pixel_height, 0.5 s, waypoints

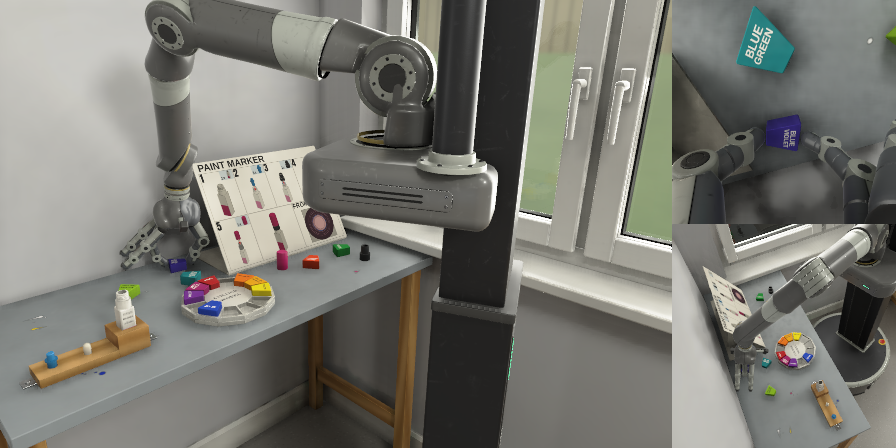R -409 508 1250, -13 98 13, -92 -7 -39, 44, tips 0 -36 175, 30 123 159, 0 32 177, -30 123 158. Camera 541, 0 31 95, 100 -1 0

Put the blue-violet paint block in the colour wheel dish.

R176257033500500500479t500509499i500498501m500488498r500497503
